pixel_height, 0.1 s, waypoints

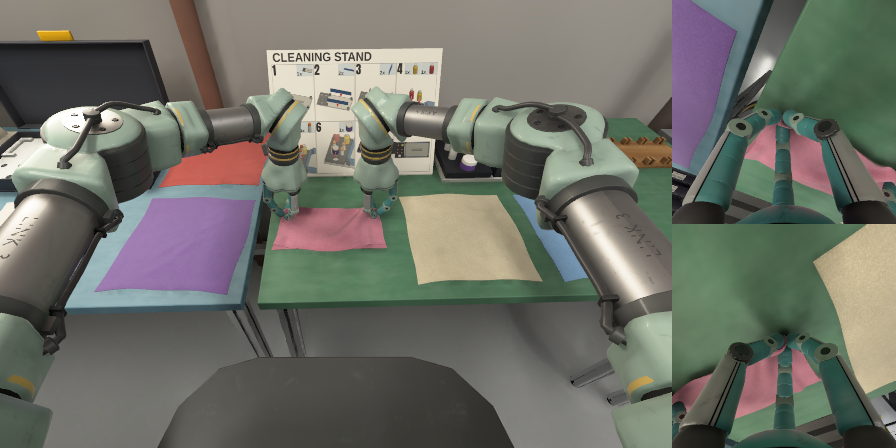R 93 516 507, 8 100 -1, 52 -5 -85, 4, tips 0 -9 149, 8 6 149, -9 7 148. L -117 517 503, -9 100 -2, 48 6 88, 5, tips 0 8 148, 9 -7 149, -10 -7 148. Base. Head 0 48. Camera 534, 0 75 67, 100 0 0

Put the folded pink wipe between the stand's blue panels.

R374209015500500500511t500519488i474484481m524485484 L285210015500500500511t500479488i474517482m521514485 B500500500 E505500
